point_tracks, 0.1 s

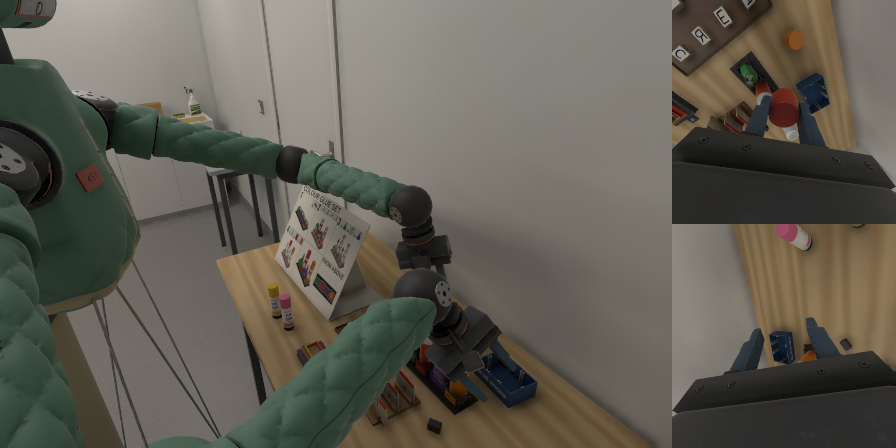R 263 258 682, 64 71 30, -72 69 -10, 60. L 222 146 926, 32 88 36, 90 -16 -40, 36. Base. Camera 756, -7 -90 -44
0: (453.0, 332.5, 0.646)
1: (508.5, 360.2, 0.686)
2: (476.4, 394.9, 0.678)
10: (419.9, 241.9, 0.882)
11: (445.3, 286.2, 0.914)
12: (420.5, 288.7, 0.937)
base: (0.000, 0.000, 0.000)

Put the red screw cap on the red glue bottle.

0: (453.1, 332.5, 0.646)
1: (508.5, 360.3, 0.687)
2: (476.3, 395.0, 0.678)
10: (426.8, 244.7, 0.848)
11: (443.1, 290.4, 0.896)
12: (418.4, 294.1, 0.899)
